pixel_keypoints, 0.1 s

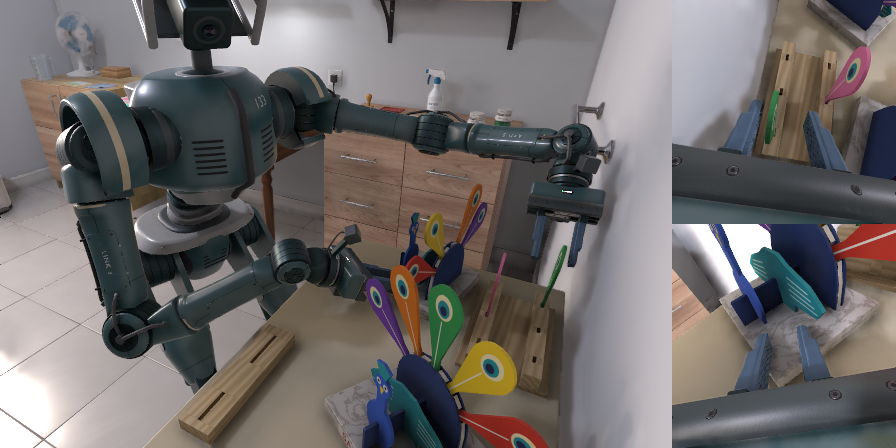R 103 107 799, 85 21 47, 35 45 -82, 28. L 363 52 695, -31 92 -23, -88 -19 43, 44. Base. Camera 506, 1 -88 -47

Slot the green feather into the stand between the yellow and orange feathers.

R500571503547577504558598505 L727453500693544500736558500 B500500500
